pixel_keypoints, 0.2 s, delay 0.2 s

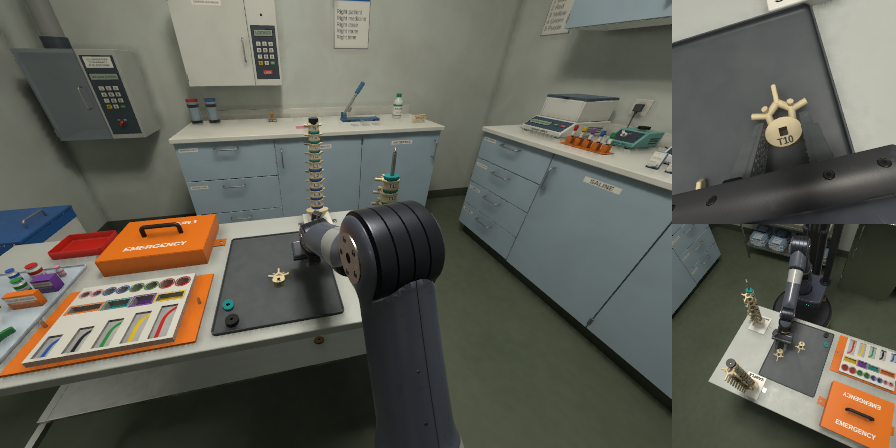R -84 101 816, -17 33 93, 96 -14 23, 35. Base. Head -12 32. Camera 540, 0 -85 -53

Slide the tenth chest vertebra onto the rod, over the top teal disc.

R476517471465535477480531474
